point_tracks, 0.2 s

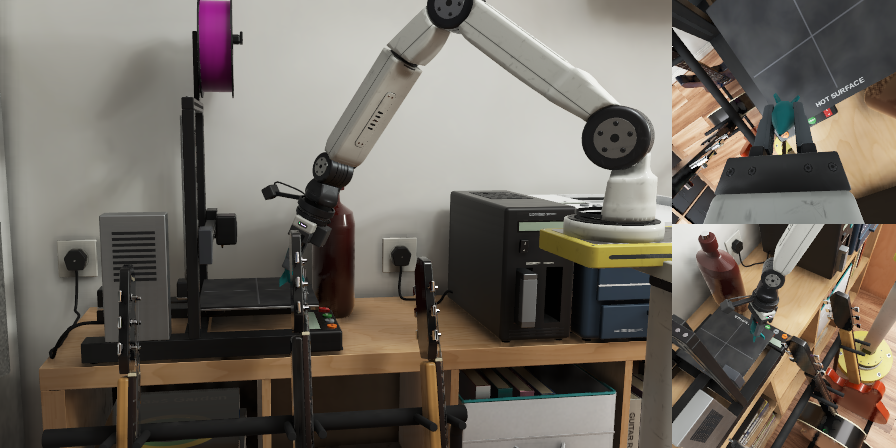R -82 69 1220, -41 88 25, 30 -13 95, 21. Camera 406, 0 -99 -15
0: (316.6, 203.2, 1.190)
1: (286.7, 262.4, 1.201)
2: (294.6, 258.3, 1.239)

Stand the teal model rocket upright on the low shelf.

0: (337.1, 206.0, 1.199)
1: (307.8, 264.3, 1.214)
2: (314.7, 260.7, 1.247)
